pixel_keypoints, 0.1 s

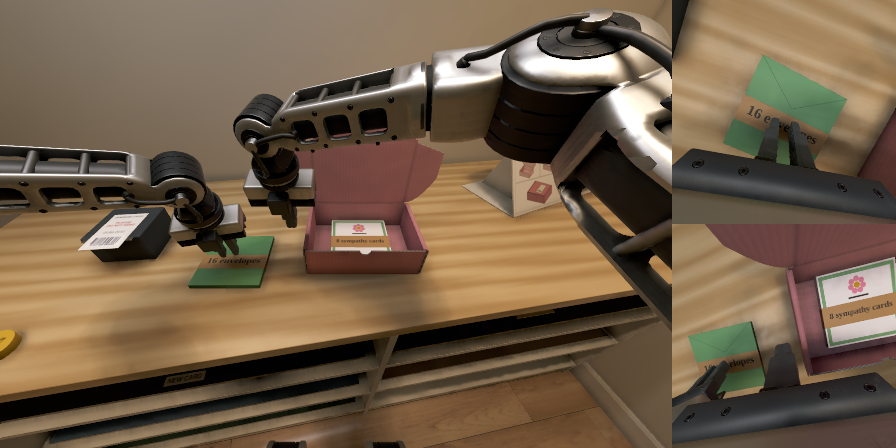R -91 -7 461, 0 57 82, 100 0 0, 0. L -232 56 484, -6 56 82, 97 -15 18, 15. Base. Head 0 40. Camera 402, 0 -76 -65

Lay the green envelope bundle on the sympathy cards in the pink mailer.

R426454511437512509447512509 L341489504376536499366537507 B500500500
